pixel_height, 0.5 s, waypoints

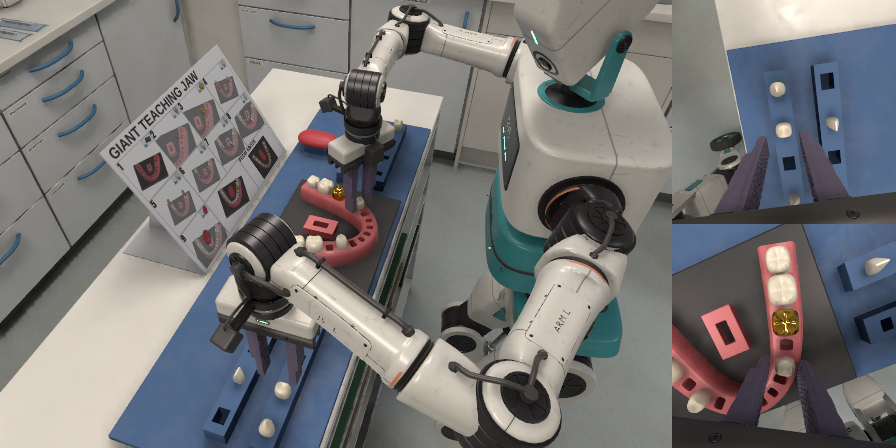R 49 722 795, 0 100 1, 76 0 65, 34. L -80 681 389, 0 100 0, -95 0 31, 38. Base. Camera 799, 0 70 71, 100 0 0

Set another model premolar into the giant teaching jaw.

R367170109500523499505 L279368118 B500500500
